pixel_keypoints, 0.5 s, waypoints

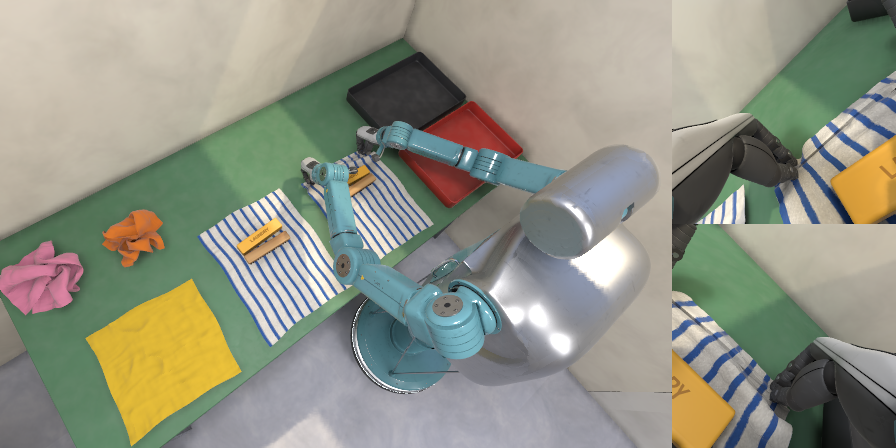R 92 -263 1355, -13 39 91, -62 -75 23, 0, tips 15 39 125, 22 48 125, 4 46 124. L -84 -148 1282, -13 39 91, 62 75 -23, 0, tips 14 -37 125, 21 -49 125, 6 -47 125. Base. Camera 1939, 13 -39 -91

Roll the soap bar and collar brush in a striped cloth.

R535351483528386484525381484t503528488i496482491m501494496 L478400481478434482472425484t504470487i497519491m500509495 B500500500
